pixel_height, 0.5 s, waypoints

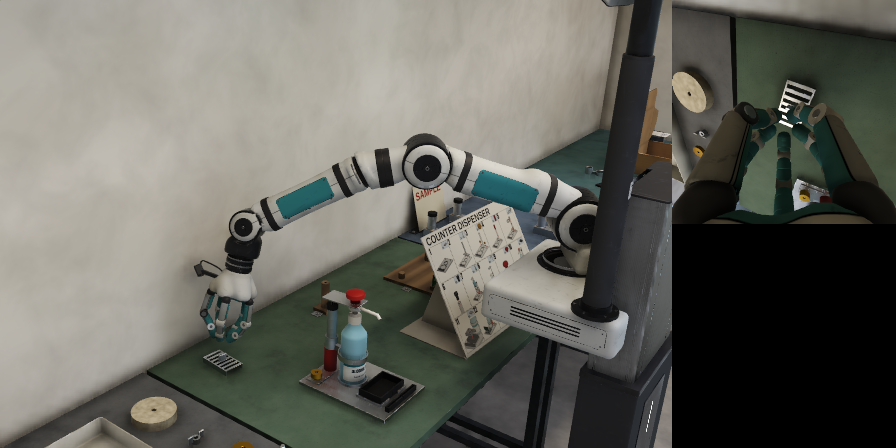R -225 862 1492, -21 96 -21, 96 24 12, 21, tips 0 -18 146, 18 -6 147, 11 15 146, -11 15 147, -17 -6 147. Base. Camera 943, 1 37 93, 100 -3 0

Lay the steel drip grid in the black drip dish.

R223350033500496501501t500500500i500500500m500500500r500500499l500500500 B500500500
